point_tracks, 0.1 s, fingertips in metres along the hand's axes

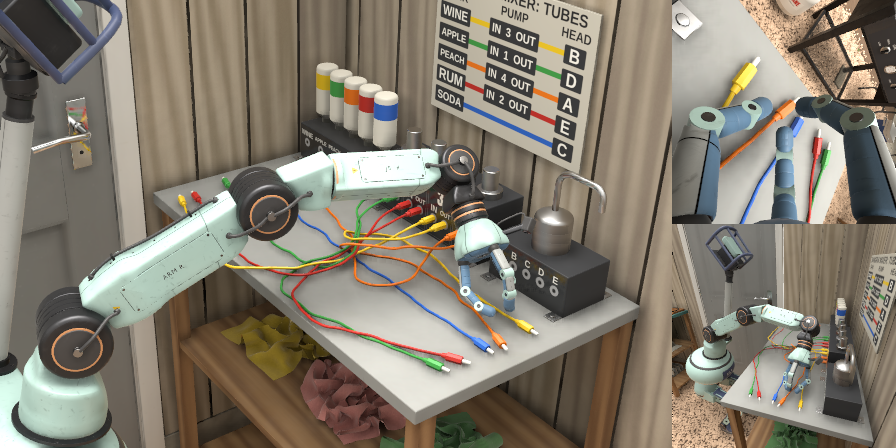R 282 137 1683, 30 92 -25, -64 0 -77, 26, tips 0 -21 147, 18 10 146, -18 11 147. Base. Camera 975, 1 -88 -48
0: (477.2, 238.2, 1.712)
1: (507.7, 302.6, 1.700)
2: (493.8, 304.3, 1.665)
3 thumb: (0.000, -0.021, 0.147)
4 index: (0.018, 0.010, 0.146)
5 middle: (-0.018, 0.011, 0.147)
base: (0.000, 0.000, 0.000)

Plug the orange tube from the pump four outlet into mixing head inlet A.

0: (475.5, 241.0, 1.713)
1: (501.5, 307.3, 1.696)
2: (485.3, 307.8, 1.664)
3 thumb: (0.000, -0.022, 0.146)
5 middle: (-0.018, 0.012, 0.146)
